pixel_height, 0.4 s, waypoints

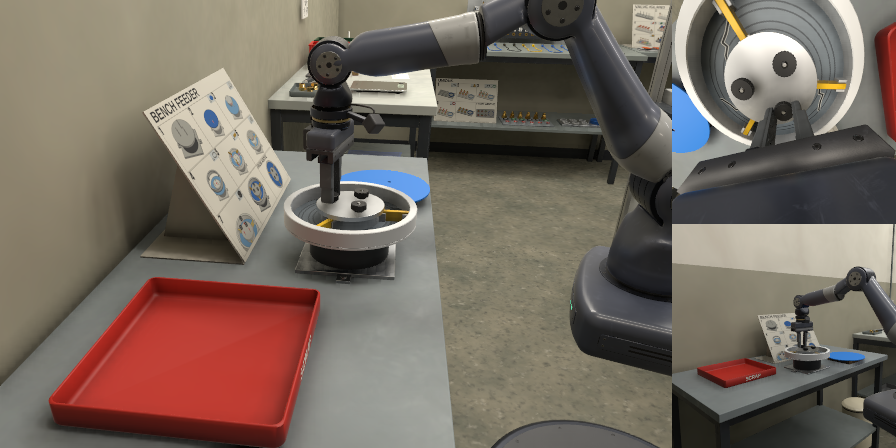R -4 361 900, 0 100 0, -33 0 -95, 25. Camera 479, 1 42 91, 100 -1 0

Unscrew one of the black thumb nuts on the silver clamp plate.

R330192118500525500515
